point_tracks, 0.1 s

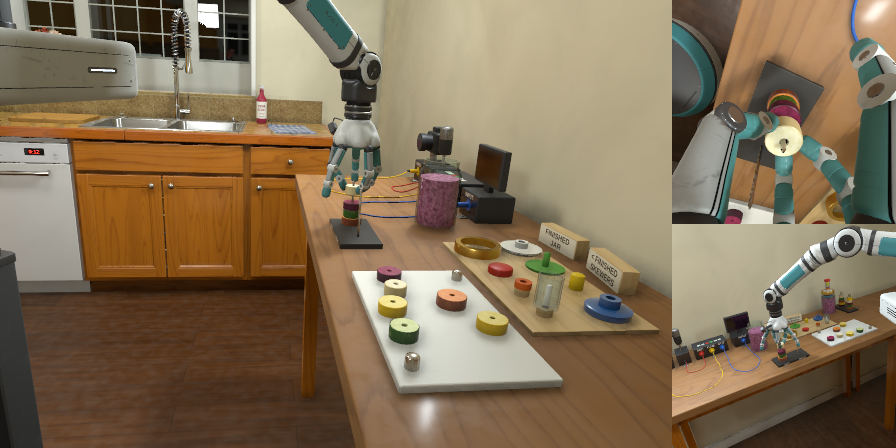R 40 -86 1088, -5 95 30, 93 15 -34, 27, tips 0 -21 145, 89 -29 145, 12 18 146, -13 18 145, -89 -29 145. Camera 341, 5 -95 -30
0: (355.9, 131.2, 1.052)
1: (342.9, 183.6, 1.096)
2: (362.6, 186.2, 1.080)
3: (0.000, -0.021, 0.145)
4: (0.089, -0.029, 0.145)
5: (0.012, 0.018, 0.146)
6: (-0.013, 0.018, 0.145)
7: (-0.089, -0.029, 0.145)

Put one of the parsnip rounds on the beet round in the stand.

0: (354.8, 142.8, 1.059)
1: (344.8, 194.8, 1.100)
2: (358.4, 196.7, 1.089)
3: (0.000, 0.011, 0.123)
5: (-0.007, -0.009, 0.124)
6: (0.006, -0.007, 0.125)
